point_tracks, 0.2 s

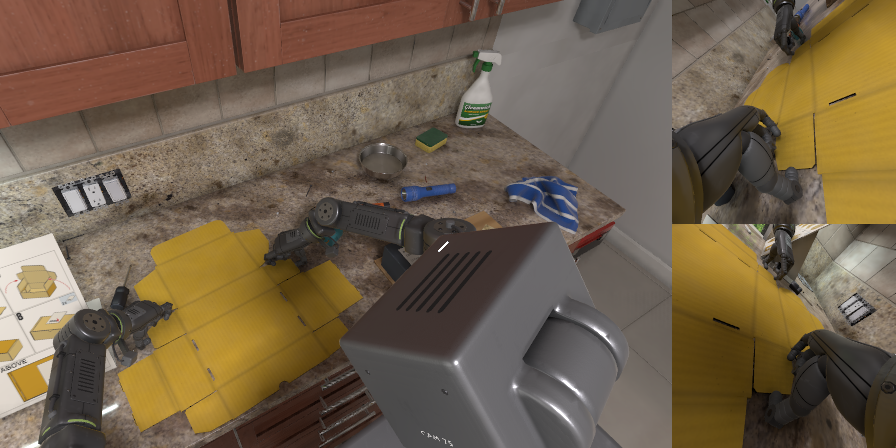R -127 104 1085, -17 69 70, -98 -2 -22, 31, tips 12 9 91, 13 68 92, 5 37 63, -8 34 55, -18 33 50. L -387 232 950, 1 59 80, -44 73 -53, 30, tips 12 -10 91, 13 -68 91, 5 -37 63, -8 -34 56, -18 -33 50. Base. Camera 868, 4 -69 -73
0: (288.8, 232.3, 1.001)
1: (294.2, 264.8, 1.091)
2: (273.9, 264.7, 1.080)
3: (0.012, 0.009, 0.091)
4: (0.013, 0.068, 0.092)
5: (0.005, 0.037, 0.063)
6: (-0.008, 0.034, 0.055)
7: (-0.018, 0.033, 0.050)
10: (137.0, 305.1, 0.854)
11: (150.2, 339.5, 0.937)
12: (165.3, 319.7, 0.963)
13: (0.012, -0.010, 0.091)
14: (0.013, -0.068, 0.091)
15: (0.005, -0.037, 0.063)
16: (-0.008, -0.034, 0.056)
17: (-0.018, -0.033, 0.050)
base: (0.000, 0.000, 0.000)

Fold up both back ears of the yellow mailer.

0: (287.9, 231.3, 0.997)
1: (292.9, 264.1, 1.087)
2: (272.9, 264.1, 1.076)
3: (0.014, 0.010, 0.091)
4: (0.013, 0.069, 0.092)
5: (0.006, 0.037, 0.063)
10: (136.1, 303.3, 0.850)
11: (150.3, 337.5, 0.934)
12: (165.3, 317.6, 0.960)
13: (0.015, -0.010, 0.091)
15: (0.005, -0.036, 0.062)
